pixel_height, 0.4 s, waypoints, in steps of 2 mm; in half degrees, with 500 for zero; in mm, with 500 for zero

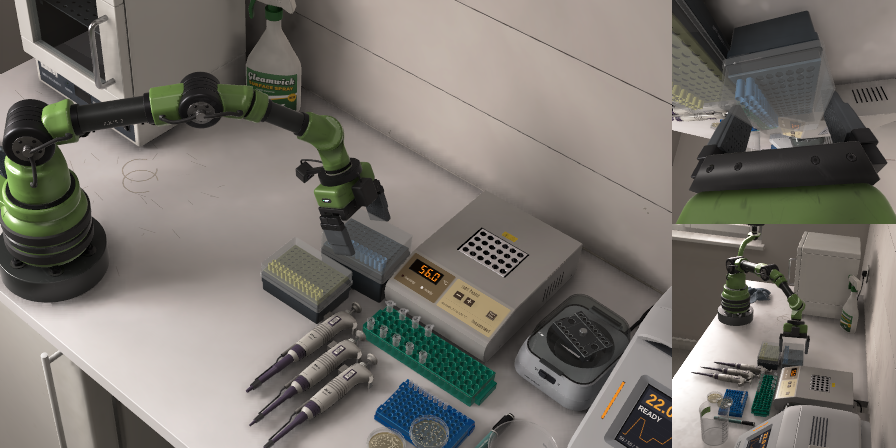R 92 1246 1314, 35 90 -25, 58 0 81, 91. Camera 2239, 3 68 73, 100 -4 0

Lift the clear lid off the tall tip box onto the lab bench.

R362233493500500500494
